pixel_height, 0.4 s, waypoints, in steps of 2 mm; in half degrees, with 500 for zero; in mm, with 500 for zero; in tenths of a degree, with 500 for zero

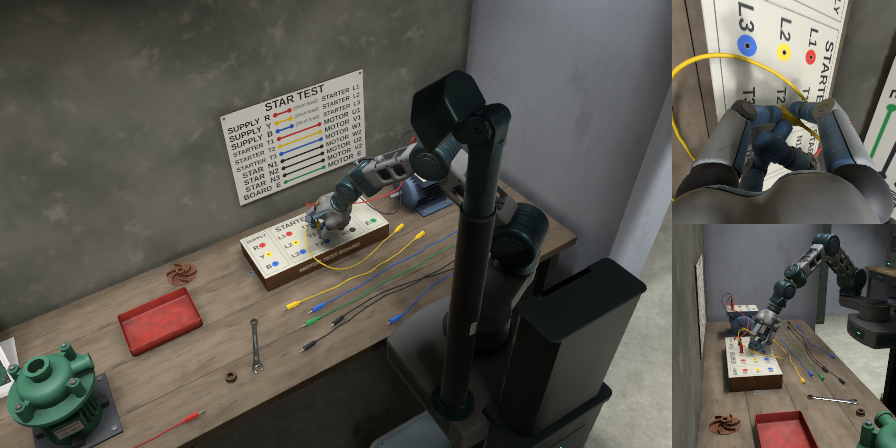R -117 1159 1276, -38 85 35, 21 -29 93, 0, tips 0 -17 158, 24 0 161, 0 -23 98, 2 0 145. Base. Camera 2006, -4 67 74, 100 7 0

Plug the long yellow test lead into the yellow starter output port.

R321226421500496500500t500500500i483500492m500499500r507500496 B500500500
